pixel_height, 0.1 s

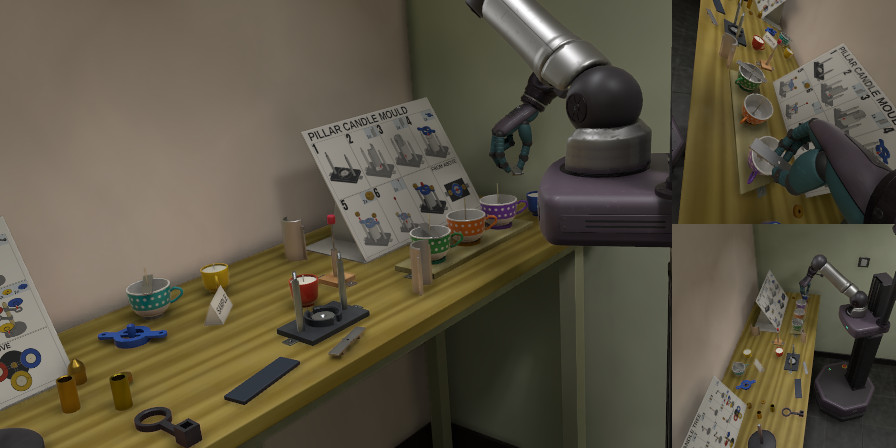R 356 437 1756, 1 100 0, -99 1 -11, 14, tips 15 31 124, 24 61 125, 6 59 125, -10 43 56, -22 42 51. Base. Camera 590, -3 29 96, 99 10 0

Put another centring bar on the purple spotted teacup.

R498167150499484500486t502513496i499493498m499493498r500500500l500500500
